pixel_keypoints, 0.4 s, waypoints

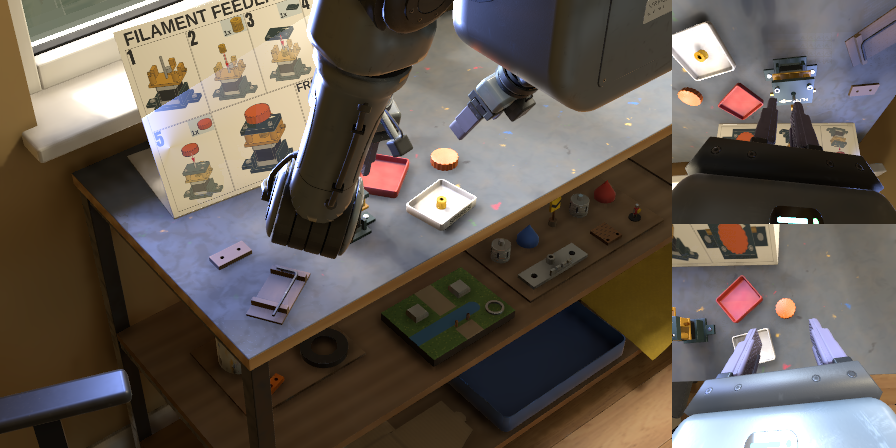R 219 -164 1743, -34 38 86, 74 -45 50, 67. L 26 -86 1659, -12 62 78, -93 20 -31, 21. Base. Camera 1148, -2 -75 -66

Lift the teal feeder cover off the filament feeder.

R675285500 L529336496483387507542435492 B500500500
